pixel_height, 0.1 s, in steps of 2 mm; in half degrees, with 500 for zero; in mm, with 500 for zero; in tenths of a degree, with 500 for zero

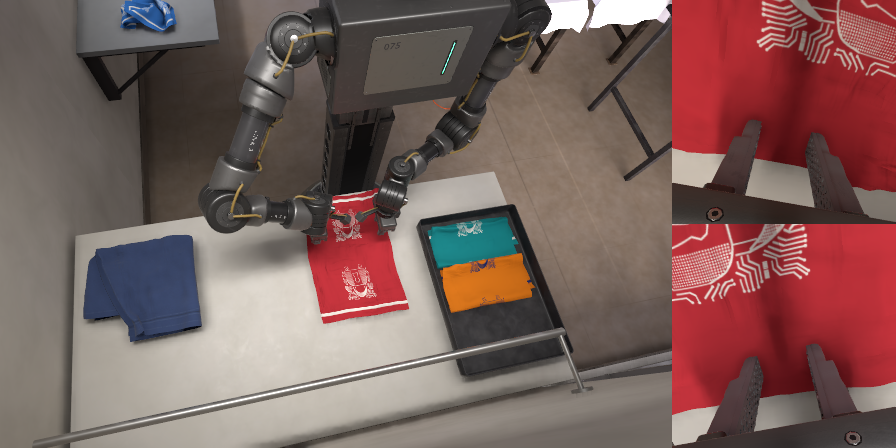R 23 1275 523, 0 100 0, 18 0 -98, 37. L 226 1275 559, 0 100 0, -17 0 99, 38. Base. Camera 2089, 6 91 40, 100 -7 0

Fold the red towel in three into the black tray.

R315234406500500500495 L379225406500500500494 B500500500
